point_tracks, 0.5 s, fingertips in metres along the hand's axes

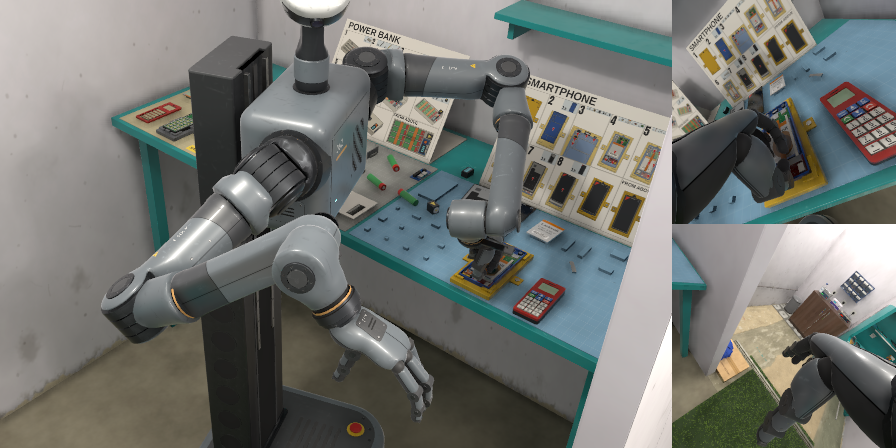R 61 221 1040, -2 82 57, 94 20 -26, 96, tips 17 -13 122, 29 106 123, 6 107 125, -18 107 121. L 315 104 1612, -2 82 57, -53 48 -70, 0, tips 17 -34 108, 25 -58 109, 6 -44 75, -13 -40 67. Base. Camera 1026, 2 -82 -57
0: (384.9, 318.0, 0.972)
1: (339.7, 372.9, 1.055)
2: (420.7, 394.9, 1.025)
3 thumb: (0.017, -0.013, 0.122)
4 index: (0.029, 0.106, 0.123)
5 middle: (0.006, 0.107, 0.125)
6 ring: (-0.018, 0.107, 0.121)
10: (490.7, 225.9, 1.543)
11: (481.3, 274.4, 1.605)
12: (485.0, 269.5, 1.619)
13 thumb: (0.017, -0.034, 0.108)
14 index: (0.025, -0.058, 0.109)
15 middle: (0.006, -0.044, 0.075)
16 ring: (-0.013, -0.040, 0.067)
base: (0.000, 0.000, 0.000)

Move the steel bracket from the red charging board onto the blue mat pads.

0: (384.9, 318.4, 0.971)
1: (339.7, 373.4, 1.054)
2: (420.8, 395.4, 1.024)
10: (489.9, 228.1, 1.545)
11: (480.5, 276.5, 1.607)
12: (484.2, 271.5, 1.621)
13 thumb: (0.018, -0.034, 0.108)
14 index: (0.025, -0.057, 0.109)
